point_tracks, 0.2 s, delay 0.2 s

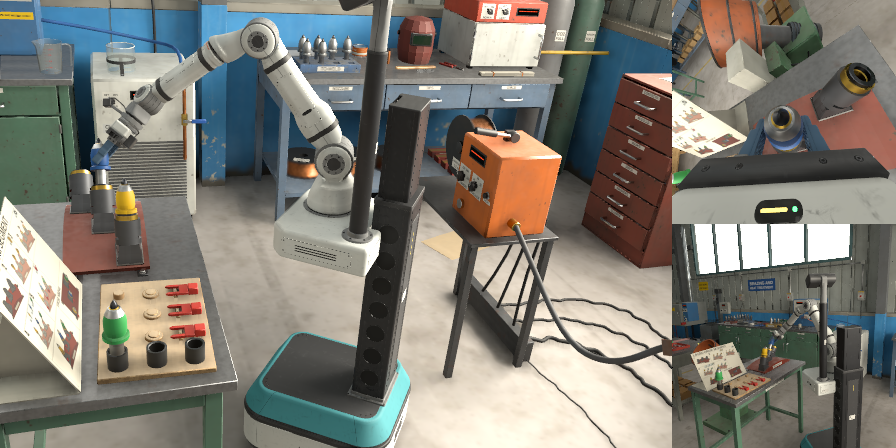R -671 -180 1947, -61 79 -11, -13 3 99, 48. Base. Camera 999, 8 -89 -45
0: (125.5, 126.8, 1.960)
1: (95.8, 157.9, 1.914)
2: (100.8, 160.8, 1.981)
base: (0.000, 0.000, 0.000)

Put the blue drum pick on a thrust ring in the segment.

0: (127.4, 140.2, 1.959)
1: (98.2, 171.8, 1.919)
2: (101.9, 173.9, 1.972)
